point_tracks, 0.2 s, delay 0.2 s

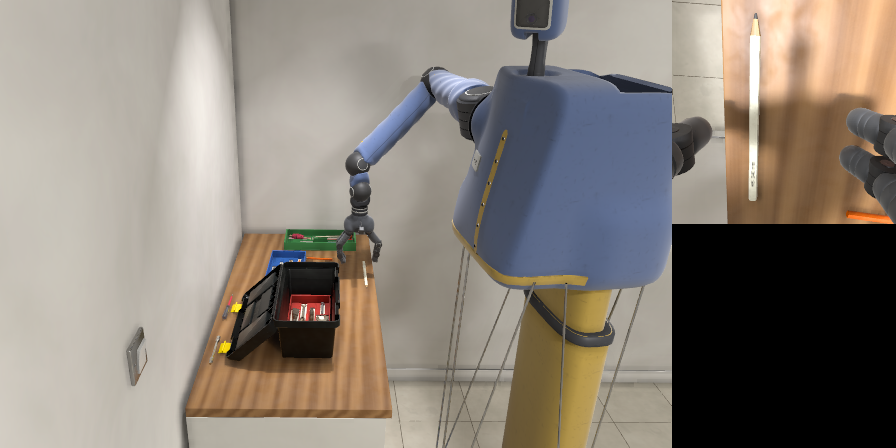R 82 124 2198, -2 92 39, -100 -2 -2, 97, tips 0 -65 177, 15 55 178, -15 54 178. Base. Camera 1061, 1 -92 -39
0: (358.0, 226.7, 2.151)
1: (372.3, 256.2, 2.199)
2: (341.2, 255.7, 2.197)
3: (0.000, -0.065, 0.177)
4: (0.015, 0.055, 0.178)
5: (-0.015, 0.054, 0.178)
base: (0.000, 0.000, 0.000)

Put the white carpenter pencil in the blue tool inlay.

0: (367.1, 239.5, 2.124)
1: (377.2, 269.1, 2.171)
2: (354.5, 268.8, 2.169)
3: (0.000, -0.050, 0.177)
4: (0.015, 0.035, 0.162)
5: (-0.015, 0.034, 0.162)
